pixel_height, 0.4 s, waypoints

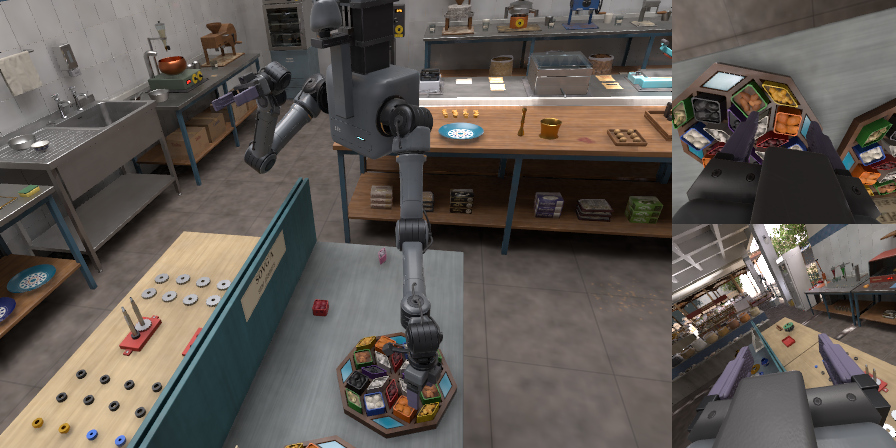R -331 367 1207, -58 8 -81, -77 26 58, 94. L 139 1024 724, 0 100 0, -59 0 -81, 70. Base. Camera 1143, -5 55 83, 100 8 0

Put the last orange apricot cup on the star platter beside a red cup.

R227102775 L447390143500500500501 B500500500
